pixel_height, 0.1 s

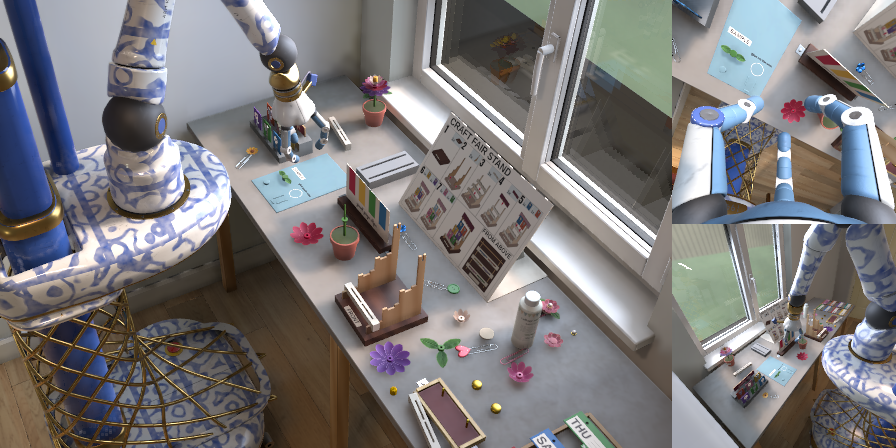R -70 1126 1446, 16 98 9, 54 -1 -84, 53, tips 0 -35 147, 30 18 147, -30 17 147. Base. Camera 1320, 0 69 73, 100 0 0

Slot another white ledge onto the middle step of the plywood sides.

R304135185499475498501t500499500i500500500m500500500 B500500500
